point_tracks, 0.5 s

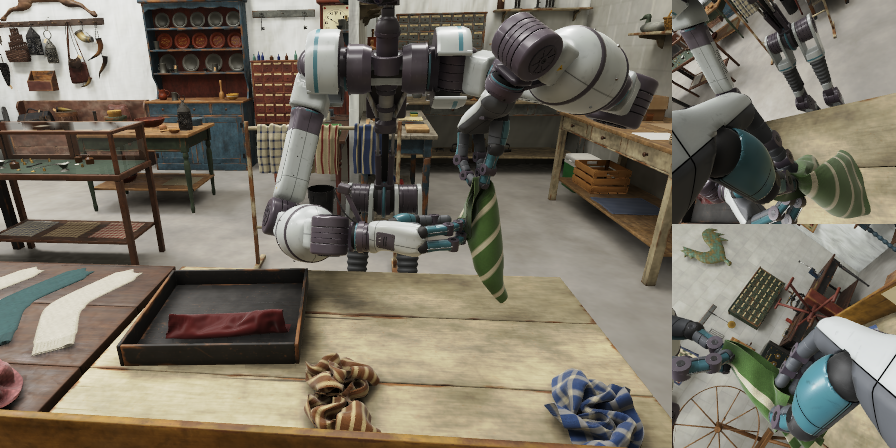R 235 1 921, 91 -19 36, 40 33 -85, 25, tips 21 35 153, 30 80 155, 6 81 154. L 282 -91 880, -1 98 19, 37 18 -91, 0, tips 21 -45 154, 32 -62 155, 5 -59 153. Base. Camera 1402, -2 -93 -36
0: (398.8, 235.0, 0.878)
1: (442.6, 219.7, 0.940)
2: (456.1, 227.0, 0.902)
3: (0.021, 0.035, 0.153)
4: (0.030, 0.080, 0.155)
5: (0.006, 0.081, 0.154)
10: (483.1, 113.7, 0.856)
11: (482.1, 177.1, 0.870)
12: (475.3, 176.2, 0.889)
13: (0.021, -0.045, 0.154)
14: (0.032, -0.062, 0.155)
15: (0.005, -0.059, 0.153)
base: (0.000, 0.000, 0.000)

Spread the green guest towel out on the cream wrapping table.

0: (398.7, 235.0, 0.878)
1: (443.4, 220.2, 0.938)
2: (455.0, 226.5, 0.905)
3: (0.021, 0.039, 0.153)
4: (0.030, 0.075, 0.155)
5: (0.006, 0.077, 0.154)
10: (483.1, 113.7, 0.856)
11: (482.1, 177.1, 0.870)
12: (475.4, 176.2, 0.889)
13: (0.025, -0.074, 0.143)
14: (0.028, -0.044, 0.147)
15: (0.006, -0.055, 0.150)
